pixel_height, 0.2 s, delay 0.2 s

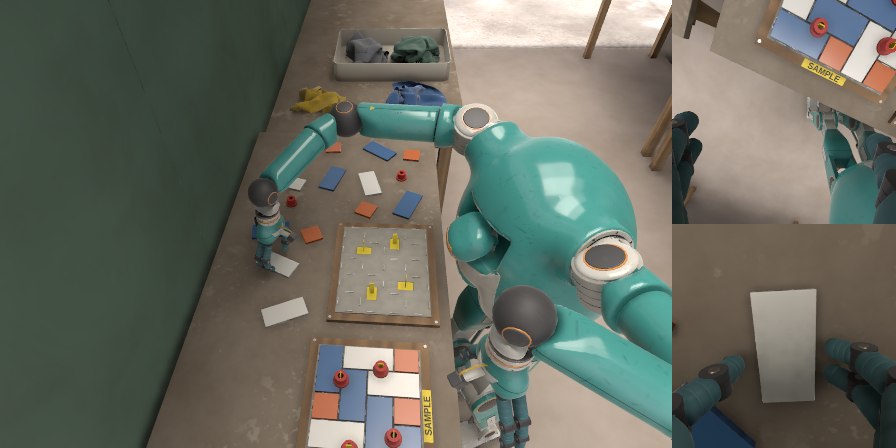R -214 956 806, 0 100 0, -50 0 -87, 62, tips 0 -40 146, 12 39 146, -12 39 147. L 200 710 295, 0 100 0, -29 0 96, 126, tips 0 75 145, 12 -74 147, -12 -74 147. Base. Camera 995, -4 72 69, 100 5 0

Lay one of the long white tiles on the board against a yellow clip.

R276260017500500500501t500500500i500500500m500500500 L486397285 B500500500
